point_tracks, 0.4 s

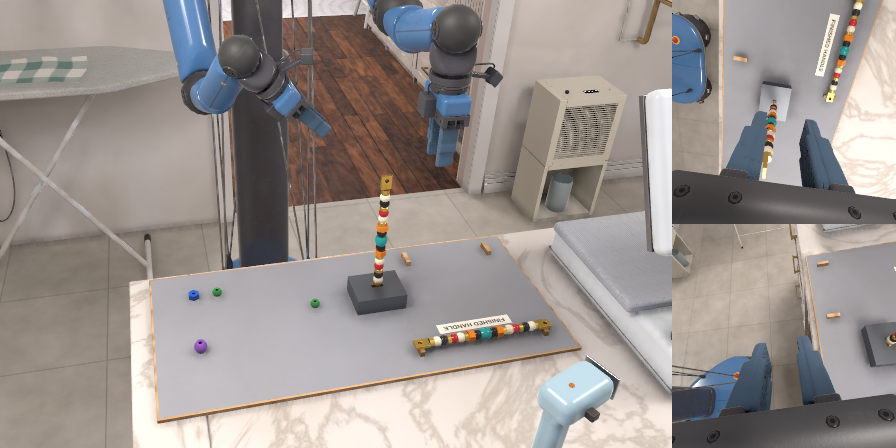R -32 -199 1394, 65 48 59, 31 55 -78, 28. L 183 -125 1221, -4 82 57, 23 56 -80, 34. Base. Camera 921, 3 -82 -57
0: (277.2, 88.7, 1.323)
1: (315.5, 119.0, 1.413)
2: (322.3, 129.4, 1.375)
10: (447.5, 88.7, 1.153)
11: (444.3, 159.7, 1.199)
12: (433.5, 145.1, 1.243)
base: (0.000, 0.000, 0.000)

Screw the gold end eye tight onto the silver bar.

done
